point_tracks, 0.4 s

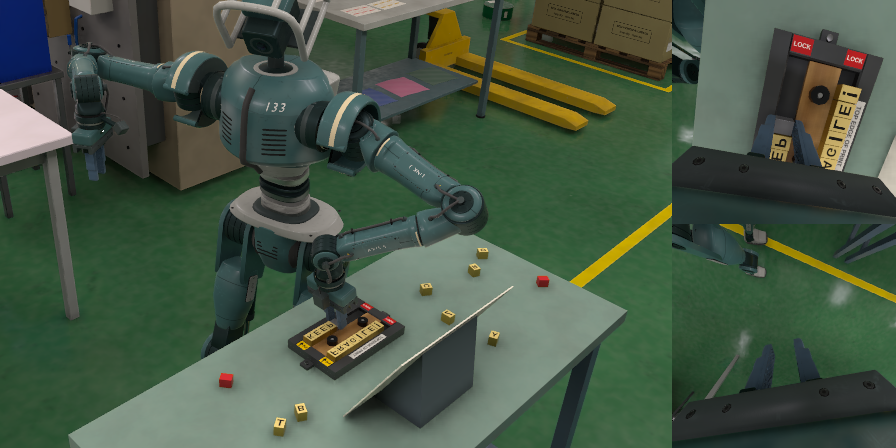R -565 -124 1877, -5 85 52, -19 50 -85, 28. L 1 217 1803, 10 75 65, 72 40 -57, 25. Base. Camera 1163, 6 -85 -52
0: (90.6, 124.0, 1.815)
1: (100.6, 166.2, 1.898)
2: (91.6, 175.3, 1.857)
10: (329.9, 281.4, 1.725)
11: (342.6, 323.3, 1.791)
12: (328.3, 314.0, 1.816)
base: (0.000, 0.000, 0.000)

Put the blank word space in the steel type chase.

0: (90.5, 124.1, 1.815)
1: (100.5, 166.2, 1.897)
2: (91.5, 175.3, 1.857)
10: (329.9, 281.2, 1.725)
11: (345.0, 324.7, 1.786)
12: (326.0, 312.3, 1.820)
